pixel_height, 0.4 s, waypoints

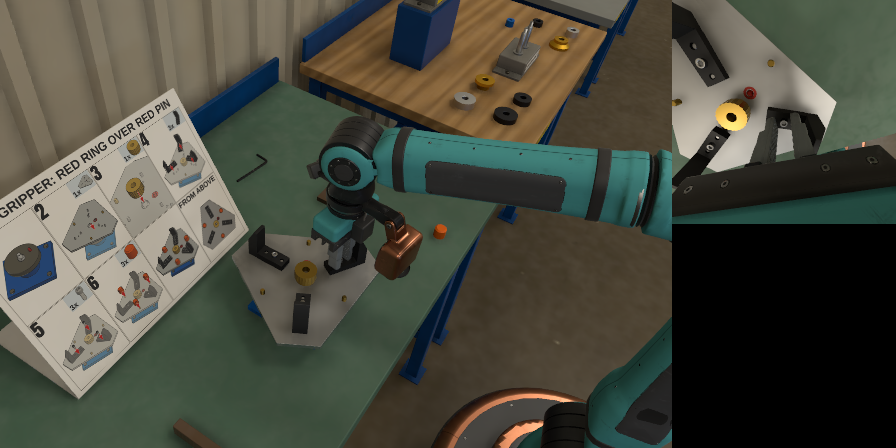R 69 738 639, 0 100 0, 64 0 77, 19. Base. Camera 832, 6 72 69, 100 -8 0

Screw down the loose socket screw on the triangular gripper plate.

R339255094500487500481 B500500500
